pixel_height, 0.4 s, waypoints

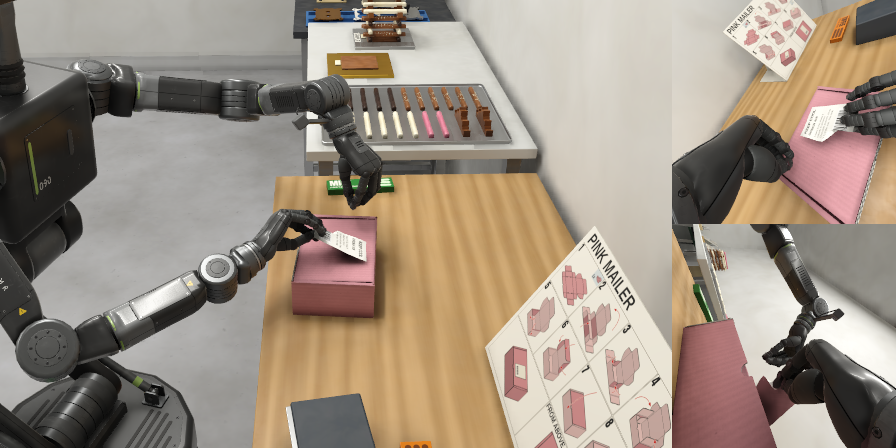R -39 775 1179, 90 33 29, 3 -71 70, 0, tips 12 52 120, 21 43 123, 3 55 127, -12 46 119, -27 49 109. L 36 753 1272, -10 99 -4, -78 -5 63, 0, tips 14 -43 124, 22 -52 126, 4 -50 125, -12 -51 122, -28 -53 109. Base. Camera 896, 0 54 84, 100 0 0

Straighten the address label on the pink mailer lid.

R312236115500508498500t507524486i497491495m502480489r500500500l500500500 L352200142500500500501t501497499i500502499m500500500r500500500l500500500 B500500500
